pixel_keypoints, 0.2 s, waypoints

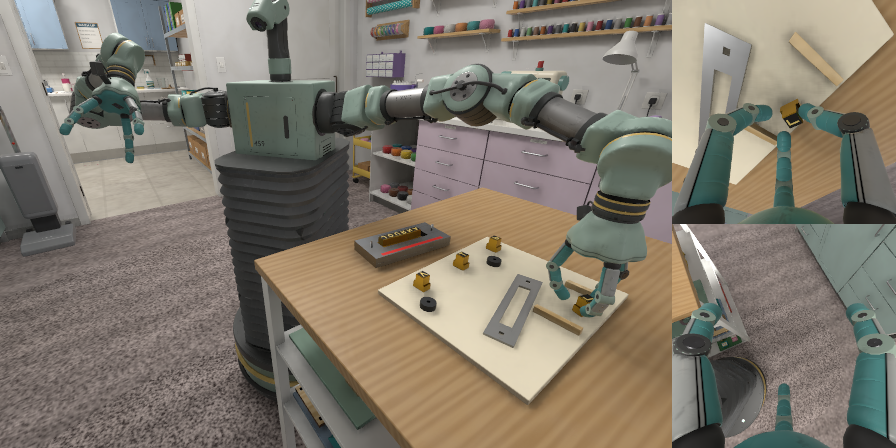R -500 -189 730, 9 95 -29, -92 19 34, 142, tips 0 -82 147, 71 41 147, -71 41 147. L 403 122 532, 1 90 43, 97 -11 20, 35, tips 0 28 147, 21 -12 147, -21 -12 147. Base. Camera 1166, -1 -90 -43

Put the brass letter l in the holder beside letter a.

R283306500303357499254387499 L769511498755606496733612501t500500500i493504500m508505500 B500500500
